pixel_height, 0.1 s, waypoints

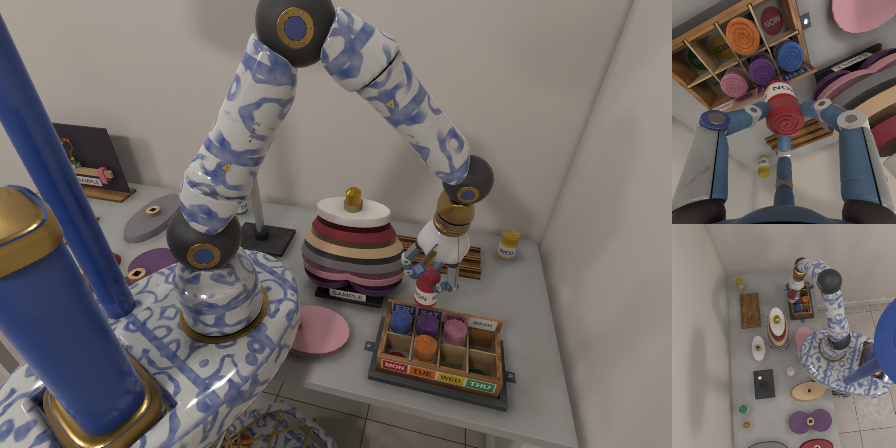R 177 551 568, -7 98 19, -37 -20 91, 40, tips 0 -27 146, 25 15 146, -24 14 146. Base. Camera 740, -1 60 80, 100 2 0

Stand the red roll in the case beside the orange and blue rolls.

R403301184499527501486t500515494i481490492m519488491 B500500500
